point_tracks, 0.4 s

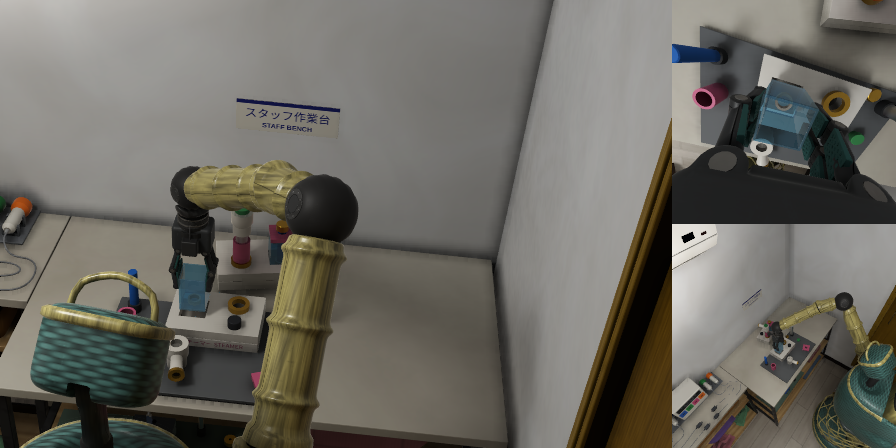R -302 113 2074, -7 80 59, 99 10 -1, 55. Camera 1481, 7 -81 -59
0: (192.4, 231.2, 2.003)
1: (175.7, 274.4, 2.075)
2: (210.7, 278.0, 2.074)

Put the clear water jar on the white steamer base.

0: (192.3, 237.8, 2.013)
1: (176.6, 280.9, 2.084)
2: (208.8, 284.5, 2.082)
